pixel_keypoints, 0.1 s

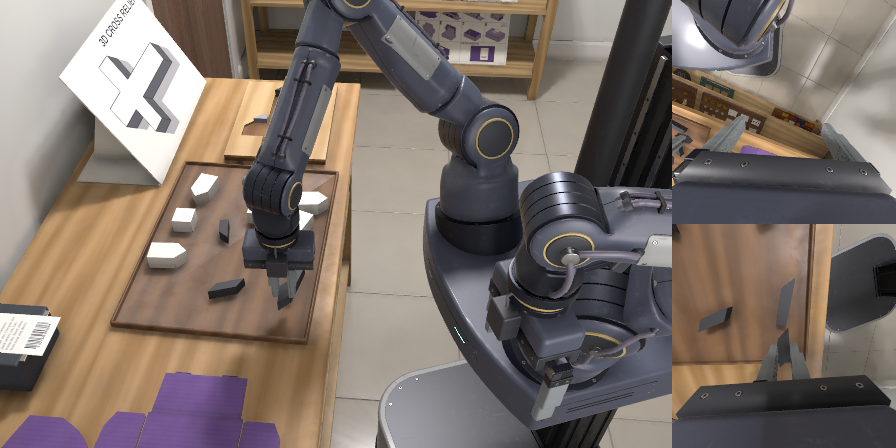R -89 110 1124, 2 72 69, 100 2 -5, 16. L 206 158 749, 1 72 69, 26 67 -70, 110. Base. Camera 930, -1 -72 -69

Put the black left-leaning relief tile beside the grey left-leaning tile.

R445488526442562524458563524 L700603500707780500655641500 B500500500
